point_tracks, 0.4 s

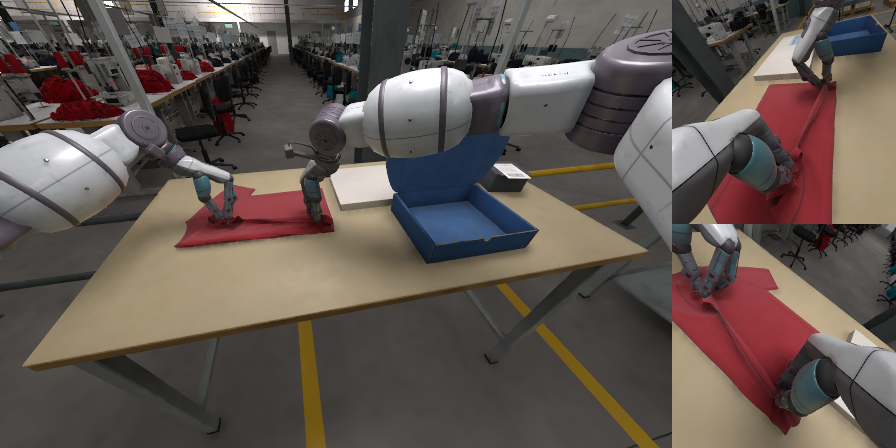R -60 -28 653, 6 93 36, -38 -31 87, 0, tips 21 48 154, 31 63 155, 6 61 154. L -325 -31 643, 7 92 39, -69 33 -65, 0, tips 19 -48 153, 31 -63 155, 7 -63 154. Base. Camera 432, 0 -77 -63
0: (310.4, 171.7, 0.610)
1: (315.3, 214.5, 0.644)
2: (313.3, 212.6, 0.661)
3: (0.021, 0.048, 0.154)
4: (0.031, 0.063, 0.155)
5: (0.006, 0.061, 0.154)
10: (210.1, 169.8, 0.596)
11: (218.4, 213.1, 0.637)
12: (225.5, 211.0, 0.650)
13: (0.019, -0.048, 0.153)
14: (0.031, -0.063, 0.155)
15: (0.007, -0.063, 0.154)
base: (0.000, 0.000, 0.000)

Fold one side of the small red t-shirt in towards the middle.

0: (310.0, 171.7, 0.624)
1: (315.2, 214.0, 0.651)
2: (313.2, 212.6, 0.669)
3: (0.025, 0.080, 0.139)
4: (0.028, 0.040, 0.144)
5: (0.007, 0.051, 0.149)
10: (213.2, 170.8, 0.622)
11: (220.3, 212.9, 0.657)
12: (227.2, 211.1, 0.670)
13: (0.025, -0.080, 0.140)
14: (0.028, -0.040, 0.144)
15: (0.007, -0.055, 0.149)
